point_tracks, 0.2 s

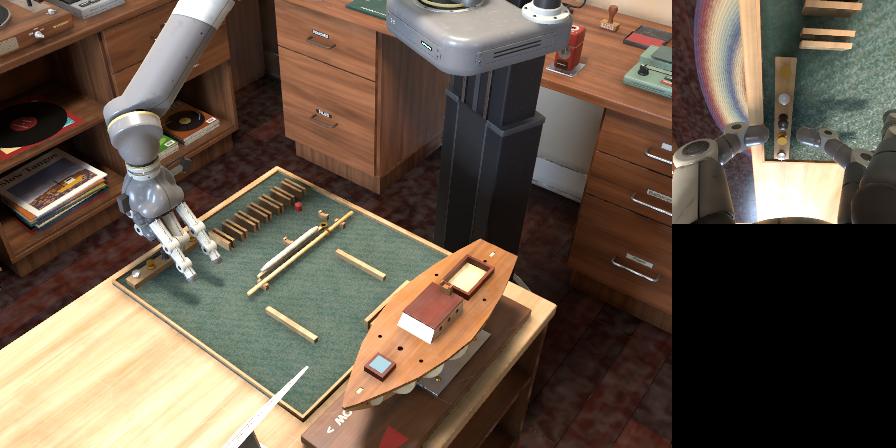R -339 39 1409, 2 76 64, 76 40 -51, 33, tips 0 -31 158, 30 124 157, 0 26 160, -30 125 157. Base. Camera 1806, -2 -76 -64
0: (149.7, 194.4, 1.332)
1: (152.7, 237.2, 1.422)
2: (170.2, 248.6, 1.396)
3: (0.000, -0.031, 0.158)
4: (0.030, 0.124, 0.157)
5: (0.000, 0.026, 0.160)
6: (-0.030, 0.125, 0.157)
base: (0.000, 0.000, 0.000)

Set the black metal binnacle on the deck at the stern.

0: (150.5, 196.2, 1.334)
1: (154.4, 239.5, 1.423)
2: (169.8, 249.6, 1.399)
3: (0.000, -0.028, 0.157)
5: (0.000, 0.024, 0.158)
6: (-0.030, 0.123, 0.158)
